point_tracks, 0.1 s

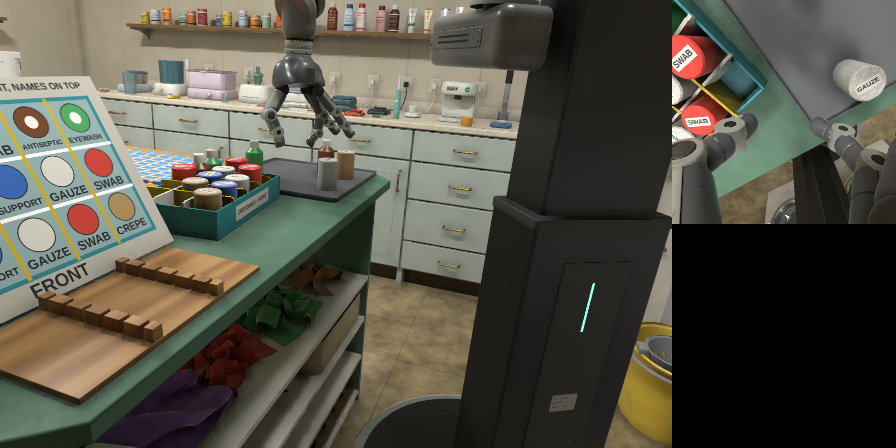R -91 -197 1068, -6 94 32, 86 -12 50, 55, tips 0 -40 176, 30 122 160, 0 38 178, -30 124 157. Base. Camera 1109, 5 -94 -33
0: (296.6, 81.1, 1.029)
1: (279.8, 136.7, 1.049)
2: (309.5, 135.8, 1.086)
3: (0.000, -0.040, 0.176)
4: (0.030, 0.122, 0.160)
5: (0.000, 0.038, 0.178)
6: (-0.030, 0.124, 0.157)
base: (0.000, 0.000, 0.000)

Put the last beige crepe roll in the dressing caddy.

0: (309.0, 80.3, 1.070)
1: (292.6, 133.9, 1.090)
2: (320.9, 133.0, 1.127)
4: (0.030, 0.125, 0.156)
6: (-0.030, 0.125, 0.158)
